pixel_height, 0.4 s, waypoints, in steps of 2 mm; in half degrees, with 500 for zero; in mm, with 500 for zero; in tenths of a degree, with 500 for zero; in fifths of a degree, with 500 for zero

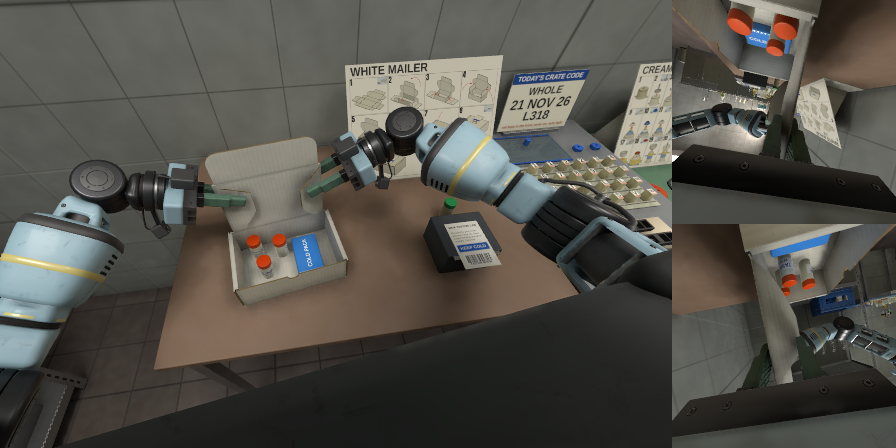R -51 393 411, -88 37 -29, 31 0 -95, 34. L -188 396 376, 90 37 24, -26 0 96, 9. Base. Head -15 52. Camera 1369, 0 79 62, 100 0 0

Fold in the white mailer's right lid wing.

R310182488500501500467 L238197486500501500491 B499501500
